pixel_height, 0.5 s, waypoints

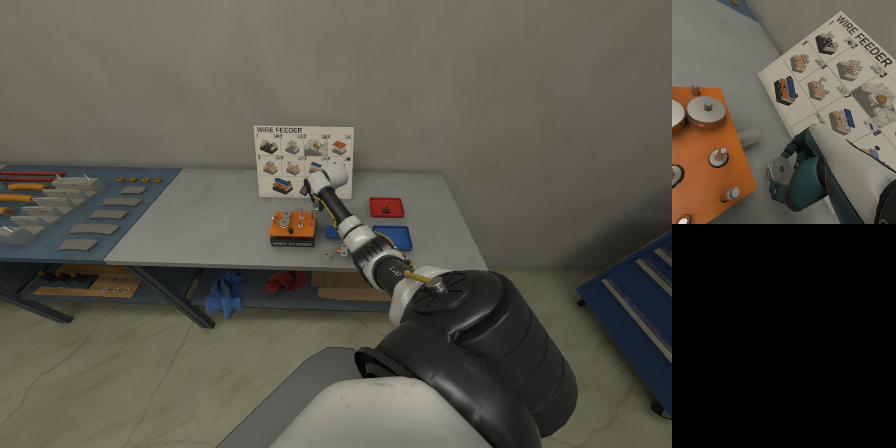R -75 611 667, 0 100 0, -55 0 83, 20, tips 15 22 124, 16 70 126, 7 44 68, -10 40 61, -21 39 55. Base. Head -43 47. Camera 675, 0 73 68, 100 0 0

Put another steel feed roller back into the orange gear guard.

R301203131500465500485t501514497i501486497m500500496r500500496l500501498 B500500500
